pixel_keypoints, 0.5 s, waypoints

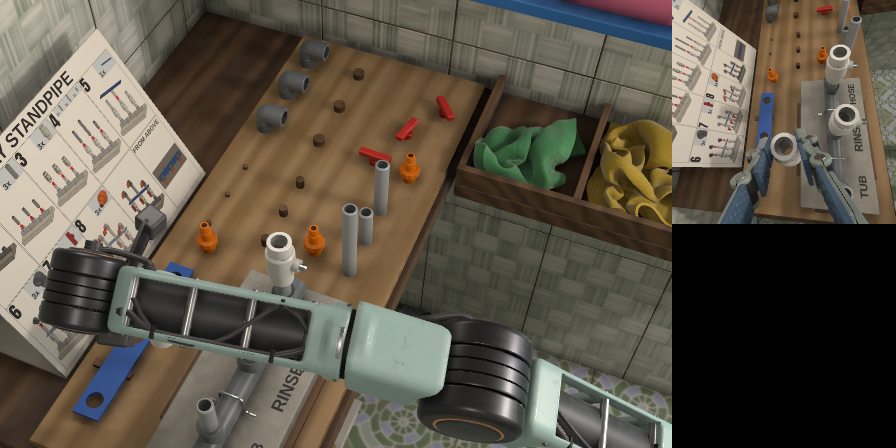R -212 89 1086, 3 11 99, 99 13 -5, 31. Base. Camera 1156, 0 -63 -78

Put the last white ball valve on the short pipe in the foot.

R330723440346705447363707448 B500500500
